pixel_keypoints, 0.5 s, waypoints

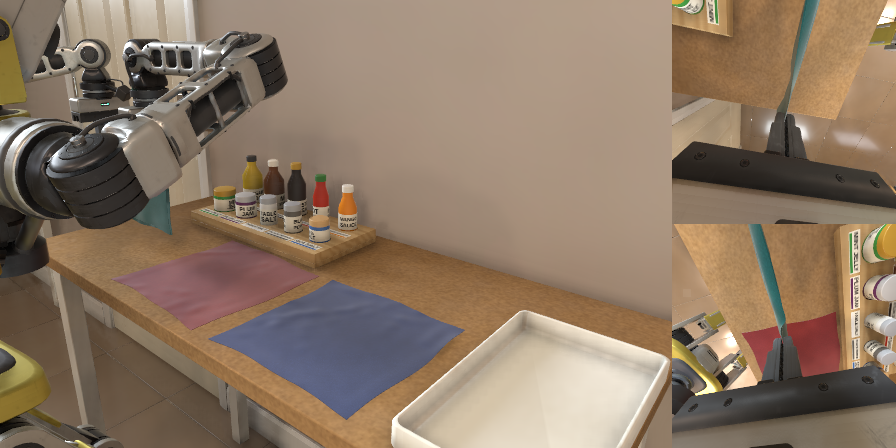R -345 -108 1051, 1 94 33, 70 -24 67, 2. L -509 -160 1203, 1 94 33, -70 24 -67, 2. Base. Camera 426, 0 -94 -33

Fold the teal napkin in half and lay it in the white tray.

R316323500320418502327415498 L264310500270393502276392498 B484502401
